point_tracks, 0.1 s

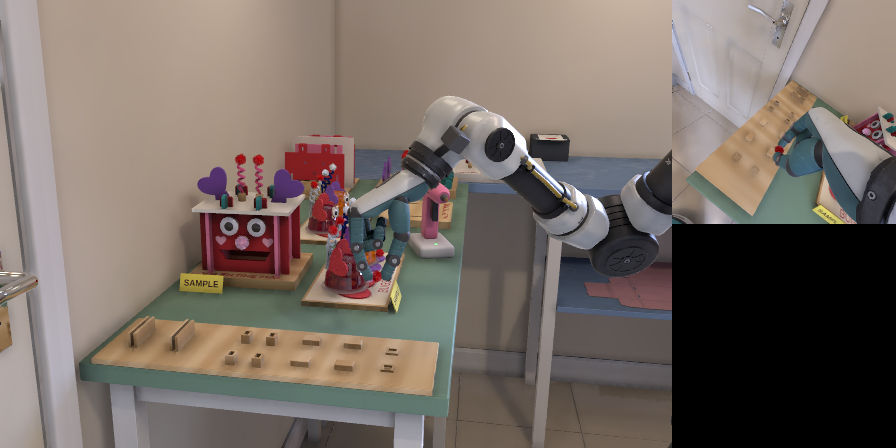R 55 62 963, -1 100 4, -100 -1 -2, 1, tips 15 36 124, 16 59 126, 7 45 66, -10 42 59, -21 40 54. Base. Camera 434, 0 -96 -27
0: (377.7, 179.4, 0.958)
1: (384.1, 269.6, 0.963)
2: (368.2, 269.4, 0.962)
3: (0.015, 0.036, 0.124)
4: (0.016, 0.059, 0.126)
5: (0.007, 0.045, 0.066)
6: (-0.010, 0.042, 0.059)
7: (-0.021, 0.040, 0.054)
base: (0.000, 0.000, 0.000)

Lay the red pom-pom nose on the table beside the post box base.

0: (372.6, 154.2, 0.960)
1: (377.6, 244.3, 0.967)
2: (362.6, 243.9, 0.968)
3: (0.015, 0.041, 0.123)
4: (0.017, 0.053, 0.124)
